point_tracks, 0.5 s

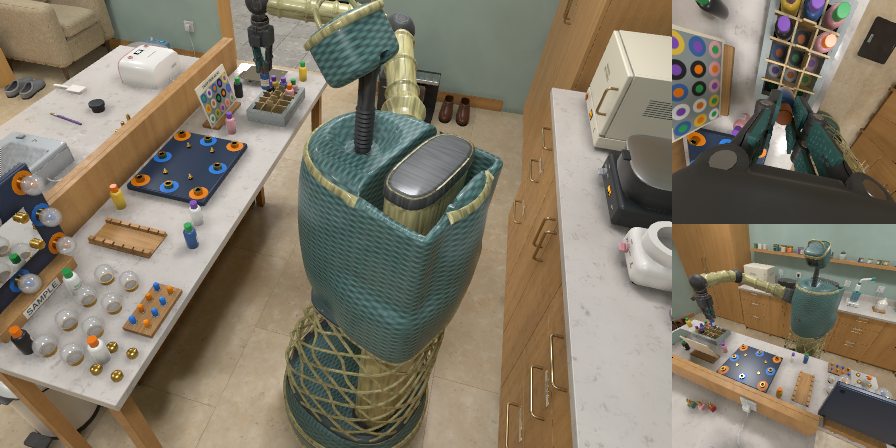R -265 -581 1730, -2 72 69, 96 22 -20, 17. Base. Camera 1015, 2 -71 -70
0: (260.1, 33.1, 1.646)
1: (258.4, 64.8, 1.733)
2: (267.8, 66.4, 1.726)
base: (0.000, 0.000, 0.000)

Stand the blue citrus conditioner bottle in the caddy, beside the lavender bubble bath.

0: (260.1, 28.8, 1.703)
1: (259.1, 59.7, 1.791)
2: (266.8, 61.0, 1.785)
